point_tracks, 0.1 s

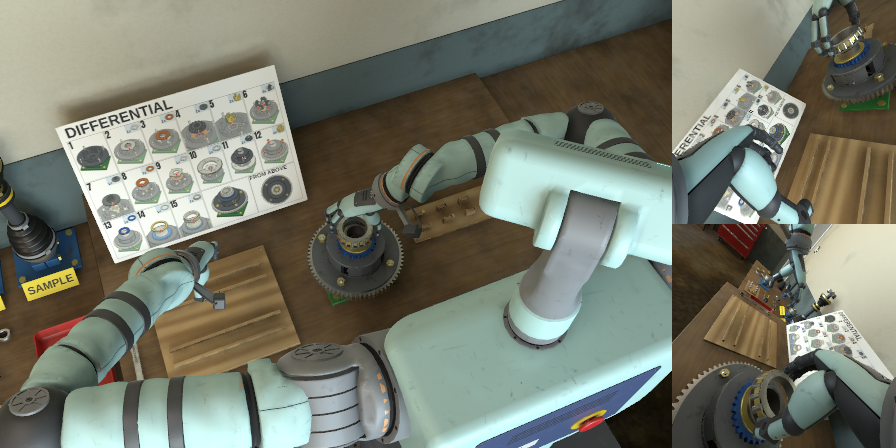R 35 10 1177, 0 51 86, -99 -13 7, 63, tips 13 2 105, 18 78 106, 4 78 105. L -219 91 1130, 2 52 85, -15 85 -51, 44, tips 12 -1 100, 13 -78 101, 5 -37 62. Base. Camera 1180, -1 -52 -85
0: (356.3, 191.4, 1.074)
1: (377.1, 231.3, 1.174)
2: (331.4, 225.3, 1.180)
3: (0.013, 0.002, 0.105)
4: (0.018, 0.078, 0.106)
5: (0.004, 0.078, 0.105)
10: (194.6, 240.9, 1.027)
11: (203.9, 292.0, 1.113)
12: (213.1, 259.2, 1.146)
13: (0.012, -0.001, 0.100)
14: (0.013, -0.078, 0.101)
15: (0.005, -0.037, 0.062)
base: (0.000, 0.000, 0.000)

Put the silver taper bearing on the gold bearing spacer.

0: (357.9, 194.3, 1.079)
1: (374.4, 232.3, 1.180)
2: (336.8, 227.4, 1.185)
3: (0.014, 0.024, 0.104)
4: (0.017, 0.066, 0.106)
5: (0.004, 0.069, 0.104)
10: (194.9, 240.8, 1.027)
11: (204.2, 291.9, 1.113)
12: (213.2, 259.3, 1.146)
